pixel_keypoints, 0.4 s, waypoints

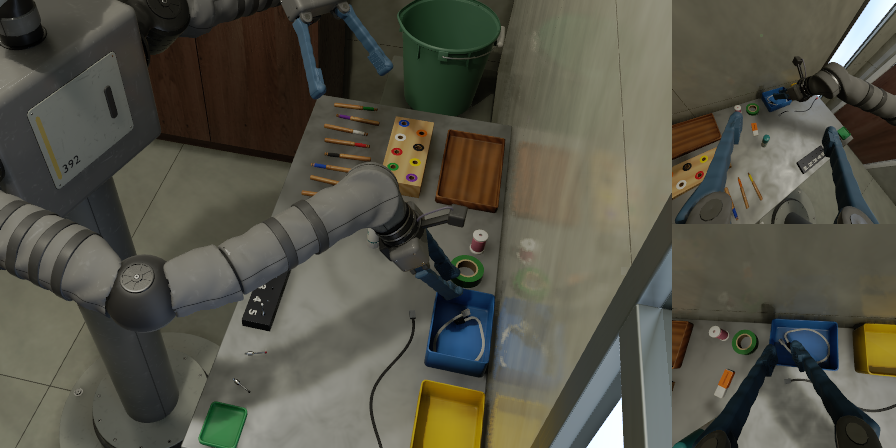R 186 95 1147, 56 55 63, 0 75 -66, 22. L 25 -233 1116, 43 90 1, -77 37 -51, 124. Camera 1916, 2 -66 -75

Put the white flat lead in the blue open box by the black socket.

R554490465589520482595587453 L483179500479299500548264500
